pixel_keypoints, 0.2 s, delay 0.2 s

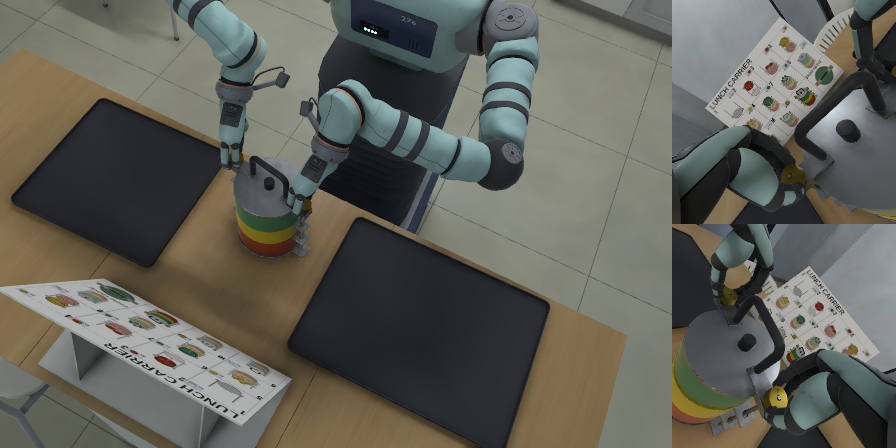R -186 -128 1137, -8 49 87, -22 84 -50, 21, tips 12 24 104, 21 57 106, 5 58 105. L -58 -39 1096, -7 49 87, 53 -72 45, 19, tips 14 -23 104, 20 -55 105, 5 -56 105. Base. Camera 1125, 8 -49 -87

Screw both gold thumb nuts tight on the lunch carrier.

R397335499407393493395401504t501512497i498492498m500496499 L470410500474465493461469505t501485496i499507498m500508497 B500500500
